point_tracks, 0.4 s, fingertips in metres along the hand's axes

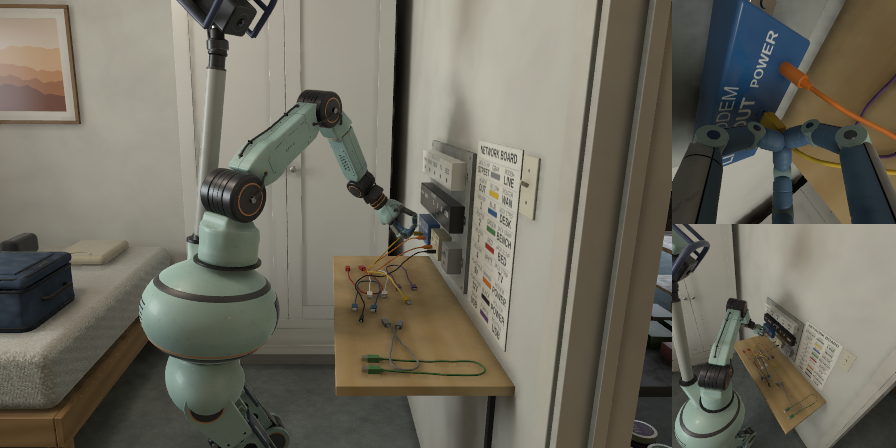R 261 33 1734, 71 67 23, -71 67 24, 0, tips 0 -8 131, 8 3 133, -8 2 133. Base. Camera 1344, 1 -97 -23
0: (386.9, 209.1, 1.707)
1: (412.8, 230.7, 1.732)
2: (408.5, 234.5, 1.737)
3 thumb: (0.000, -0.008, 0.131)
4 index: (0.008, 0.003, 0.133)
5 middle: (-0.008, 0.002, 0.133)
base: (0.000, 0.000, 0.000)

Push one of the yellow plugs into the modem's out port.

0: (390.5, 209.0, 1.707)
1: (416.6, 230.5, 1.732)
2: (411.9, 234.6, 1.737)
3 thumb: (0.000, 0.001, 0.124)
4 index: (-0.011, -0.006, 0.116)
5 middle: (0.011, -0.006, 0.116)
base: (0.000, 0.000, 0.001)
